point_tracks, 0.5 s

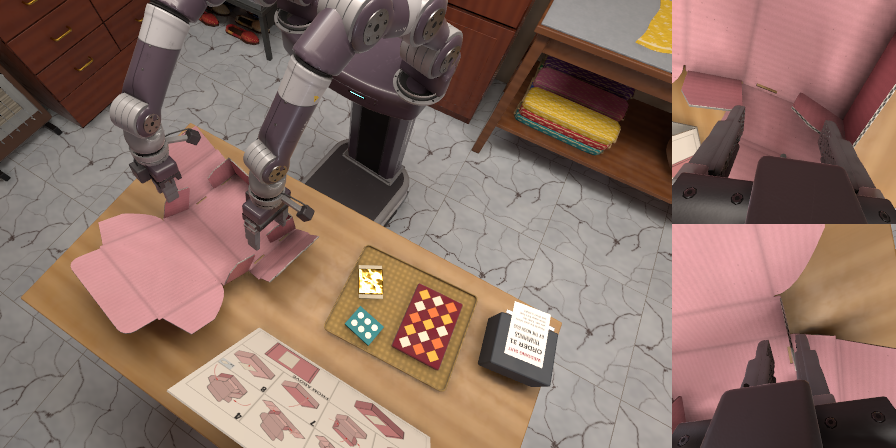R -386 -75 845, -14 53 84, -72 -63 28, 24. L -154 16 832, -15 57 81, 59 -61 53, 76. Base. Camera 1656, 1 -42 -91
0: (151.7, 154.3, 0.745)
1: (172.2, 196.0, 0.839)
2: (160.8, 184.3, 0.851)
10: (266.2, 197.0, 0.735)
11: (280.5, 217.6, 0.858)
12: (251.3, 243.8, 0.807)
base: (0.000, 0.000, 0.000)

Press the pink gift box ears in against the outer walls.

0: (152.5, 156.3, 0.754)
1: (172.6, 197.3, 0.849)
2: (161.3, 185.6, 0.861)
10: (268.3, 198.1, 0.745)
11: (282.1, 218.5, 0.868)
12: (252.0, 245.4, 0.813)
